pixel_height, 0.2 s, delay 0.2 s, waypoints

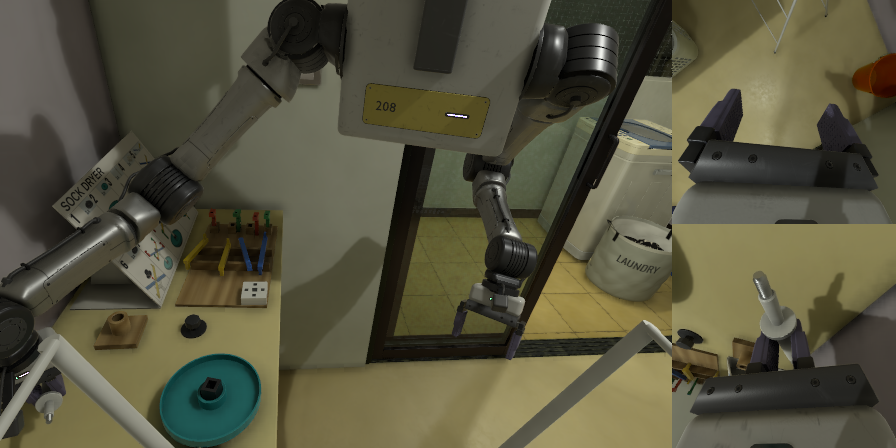R -411 571 373, 2 99 16, -79 12 -60, 18. L 339 577 524, -21 87 -45, -80 11 59, 94. Base. Camera 645, 4 53 85, 100 -8 0

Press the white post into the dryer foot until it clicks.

R072374105485488471491 L483339070 B500500500
